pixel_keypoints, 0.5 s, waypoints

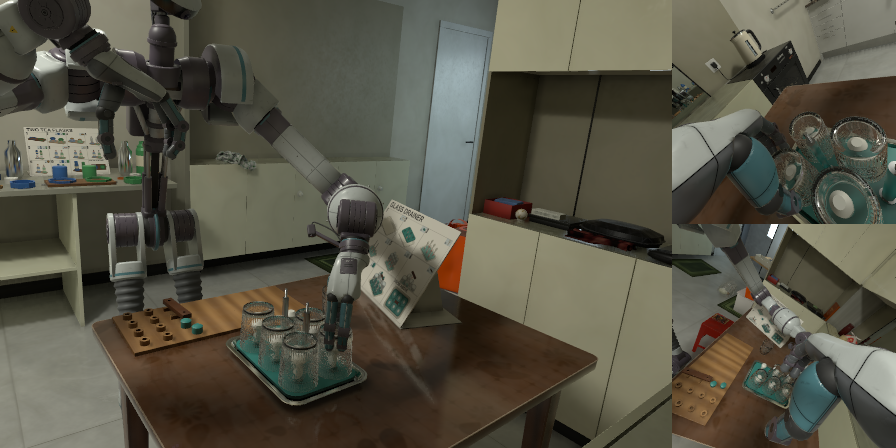R -357 -138 883, -4 97 25, 84 -10 53, 83, tips 21 6 153, 33 109 155, 9 109 155. L 1 228 1013, -9 96 26, 3 -25 97, 69, tips 21 -10 153, 34 -99 155, 9 -98 155. Base. Camera 572, 7 -97 -24

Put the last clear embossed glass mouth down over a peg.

R301284500273387498335385502t500500500i500500500m500500500 L507544502502609509501641494t500507500i500488500m500488500 B500500500
